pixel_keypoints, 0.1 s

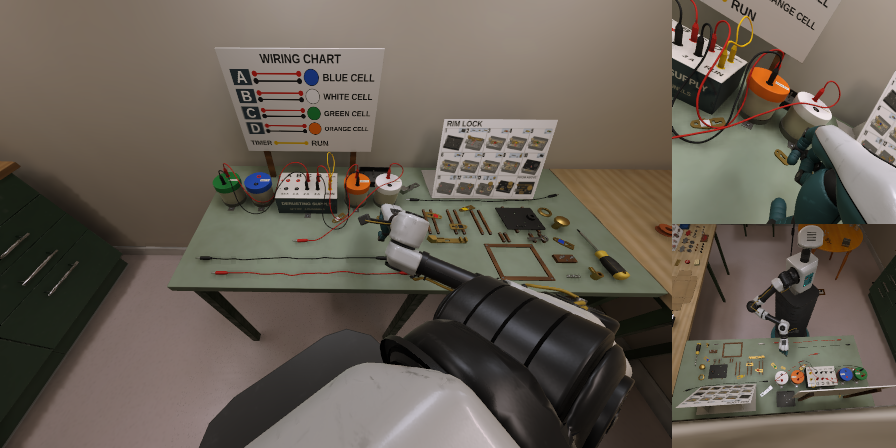R 145 11 735, -12 48 87, 14 -86 49, 25, tips 16 19 107, 16 75 107, 6 44 74, -10 40 66, -21 39 60. Base. Head -32 50. Camera 657, 0 -64 -77

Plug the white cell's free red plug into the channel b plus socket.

R557481499541522489543501499t500500500i500501500m499500500r500500500l500500500
